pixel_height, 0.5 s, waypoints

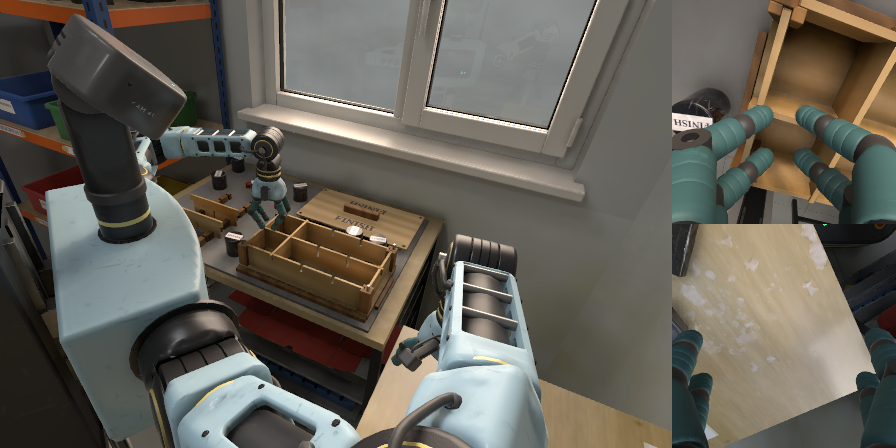R 174 493 331, 0 100 0, -55 0 83, 112, tips 19 -66 131, 19 66 131, -19 66 131, -19 -66 131. L -144 581 863, -2 100 0, 99 2 -15, 15, tips 19 16 131, 19 -15 131, -19 -16 131, -19 15 131. Base. Camera 700, 3 56 83, 100 -6 0

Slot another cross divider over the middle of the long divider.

R436385207500500500500 L231211114500429499501t500500500i500500500m500500500r500500500 B500500500
